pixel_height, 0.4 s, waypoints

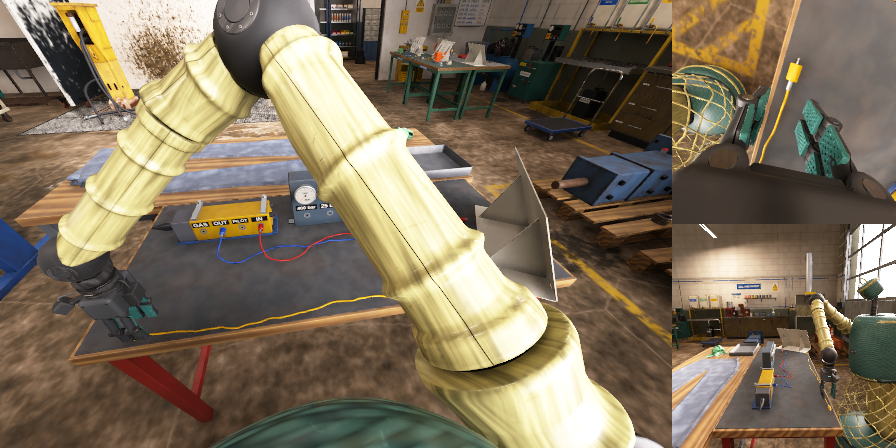R -463 549 284, -5 100 -1, -19 0 98, 46. Base. Head -20 41. Camera 617, 0 65 76, 100 0 0

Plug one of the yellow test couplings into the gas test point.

R145332016501496501470 B500500500
